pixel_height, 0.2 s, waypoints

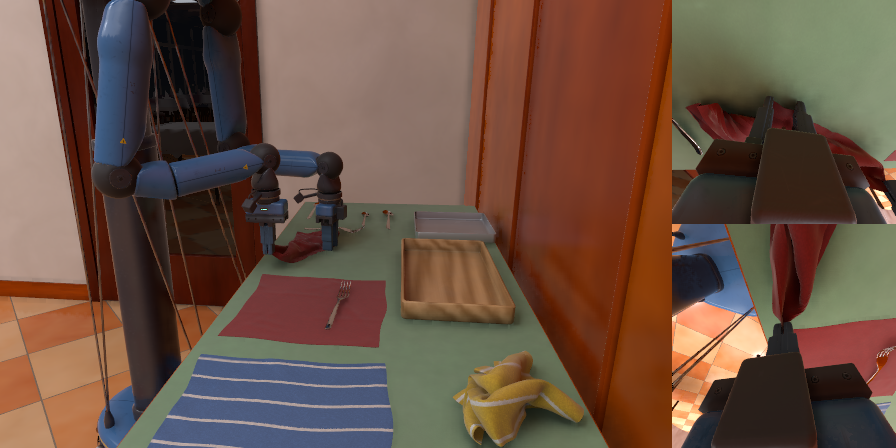R -171 409 1145, 0 100 0, 99 0 -13, 2. L -20 455 1306, 0 100 0, -34 0 -94, 30. Base. Camera 468, 0 29 96, 100 1 0

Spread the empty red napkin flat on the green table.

R268247059500500500501 L329243013500500500489 B500500500
